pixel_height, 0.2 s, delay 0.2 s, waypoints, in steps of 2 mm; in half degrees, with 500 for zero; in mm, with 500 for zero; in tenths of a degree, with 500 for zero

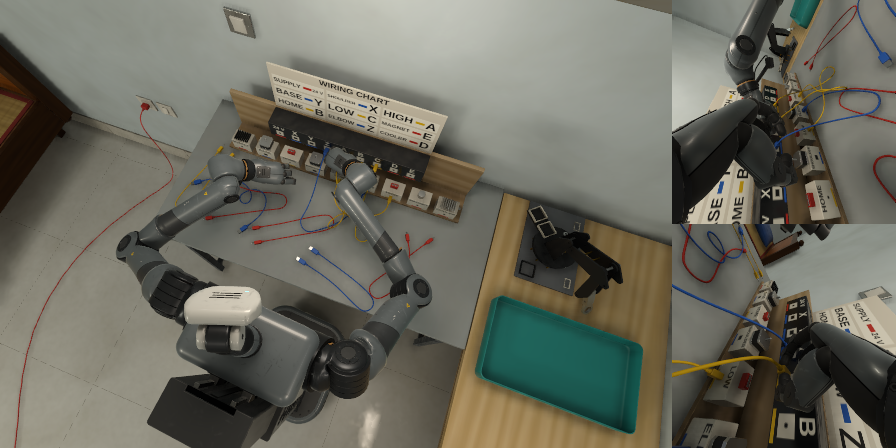R 8 1149 637, 17 84 52, -84 -15 51, 1, tips 16 32 108, 25 55 109, 6 45 63, -14 43 56. L -178 1102 561, 22 84 49, -97 15 18, 15, tips 18 -24 108, 26 -68 109, 6 -43 74, -13 -40 66. Base. Camera 2108, 0 94 34, 100 0 0

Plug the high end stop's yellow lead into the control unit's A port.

R339161477501500499499t503509496i499491494m500500501r500499500 L281174503500500500501t500501500m500500500r500500500 B500500500
